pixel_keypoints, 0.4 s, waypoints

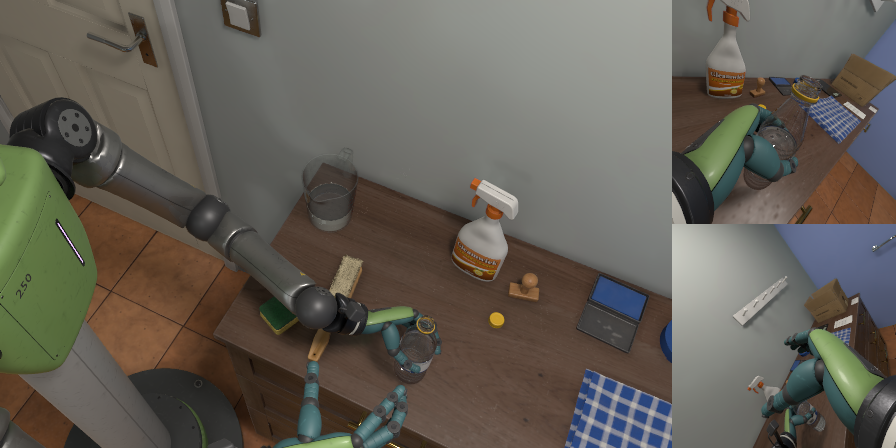R 24 202 823, 35 -70 62, 93 22 -28, 96, tips 15 -12 123, 21 106 124, 4 106 125, -13 107 122, -28 104 102. L 161 241 1172, 58 81 10, -73 57 -37, 38, tips 16 -20 123, 20 -71 124, 4 -75 125, -13 -80 122, -29 -78 109. Camera 2049, 1 -55 -84

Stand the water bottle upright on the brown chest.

R484861500 L551629509580718513597695507t501477494i500512498m500507498r500503499l502502500
